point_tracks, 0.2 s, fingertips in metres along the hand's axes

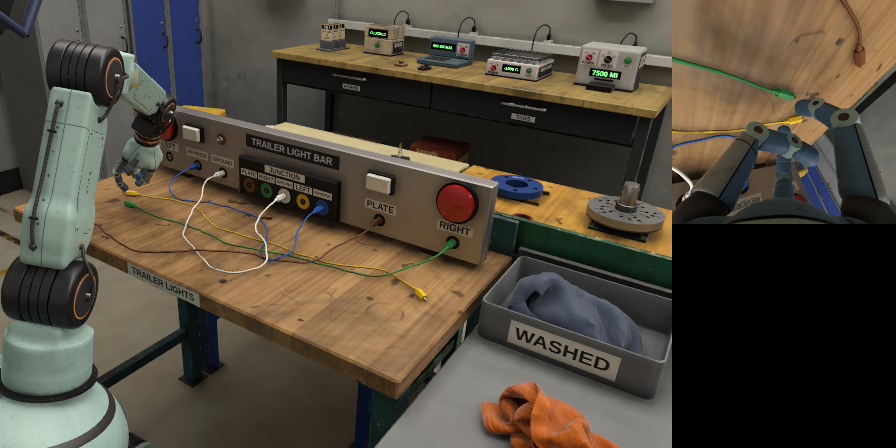R -509 -95 1507, -38 71 60, -72 -63 29, 33, tips 0 28 102, 20 11 147, -20 11 147. Base. Camera 1485, 4 -91 -42
0: (143.2, 148.7, 1.435)
1: (140.9, 192.1, 1.499)
2: (127.8, 179.2, 1.514)
3 thumb: (0.000, 0.028, 0.102)
4 index: (0.020, 0.011, 0.147)
5 middle: (-0.020, 0.011, 0.147)
base: (0.000, 0.000, 0.000)

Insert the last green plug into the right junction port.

0: (141.6, 149.6, 1.438)
1: (139.0, 192.8, 1.502)
2: (125.7, 180.0, 1.516)
